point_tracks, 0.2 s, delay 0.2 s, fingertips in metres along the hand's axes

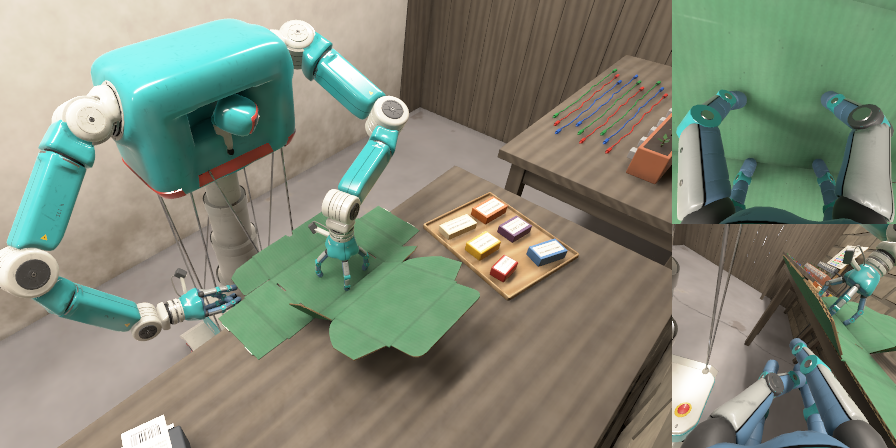R -276 180 1183, 85 -24 47, 50 68 -53, 0, tips 0 21 111, 18 0 131, 0 25 131, -18 0 130. L 17 120 1178, 2 74 67, -18 -65 73, 99, tips 0 56 123, 56 0 122, 0 -56 123, -58 0 123. Base. Camera 1676, -2 -74 -67
0: (182.7, 307.7, 1.126)
1: (227.6, 289.4, 1.188)
2: (230.5, 295.3, 1.177)
3 thumb: (0.000, 0.021, 0.111)
4 index: (0.018, 0.000, 0.131)
5 middle: (0.000, 0.025, 0.131)
6 ring: (-0.018, 0.000, 0.130)
10: (340.7, 235.6, 1.098)
11: (337.1, 253.1, 1.222)
12: (346.0, 286.5, 1.134)
13 thumb: (0.000, 0.056, 0.123)
14 index: (0.056, 0.000, 0.122)
15 middle: (0.000, -0.056, 0.123)
16 ring: (-0.058, 0.000, 0.123)
base: (0.000, 0.000, 0.000)

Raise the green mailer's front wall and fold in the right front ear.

0: (217.9, 288.8, 1.179)
1: (259.2, 272.5, 1.241)
2: (262.2, 278.0, 1.231)
3 thumb: (0.000, 0.023, 0.109)
5 middle: (0.000, 0.022, 0.130)
6 ring: (-0.018, 0.000, 0.131)
10: (341.3, 240.4, 1.111)
11: (337.1, 256.9, 1.235)
12: (346.0, 290.5, 1.148)
14 index: (0.056, 0.000, 0.124)
16 ring: (-0.055, 0.000, 0.124)
